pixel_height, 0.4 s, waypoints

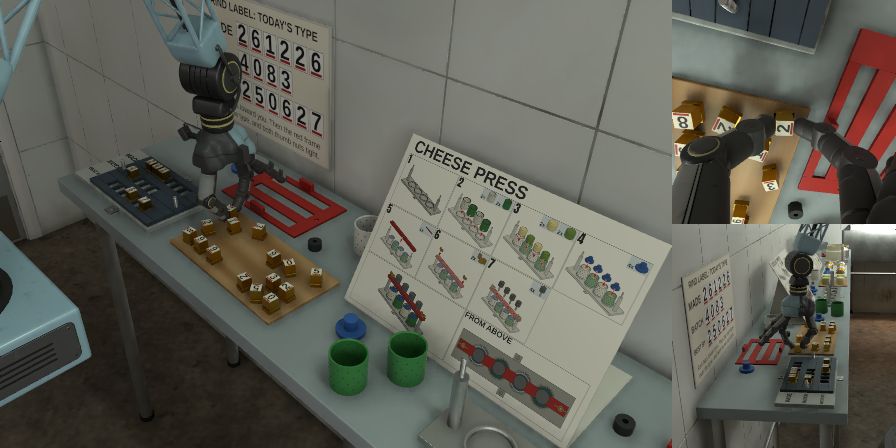R -204 695 1094, 3 100 4, 59 -5 81, 16, tips 0 -20 176, 30 125 157, 0 19 178, -30 124 157. Camera 735, 0 56 83, 100 -1 0

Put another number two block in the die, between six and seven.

R229204040500500500484t500524488i500491507m500464481r500491507
